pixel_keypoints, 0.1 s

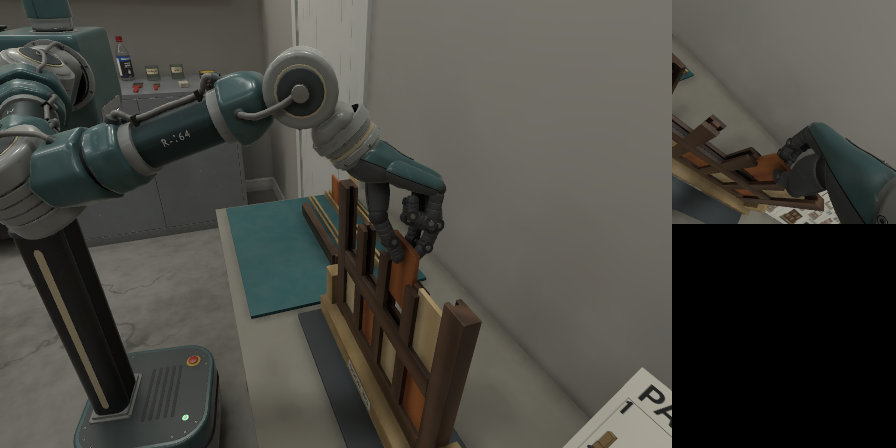R 84 31 475, 11 96 26, 95 -18 26, 1, tips 16 37 124, 24 54 126, 6 54 125, -10 43 55, -22 42 51. Base. Camera 571, 1 -86 -51

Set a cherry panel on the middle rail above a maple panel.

R559418528560565528572561525t502512497i499492497m500495498r500500500l500500500 B500500500
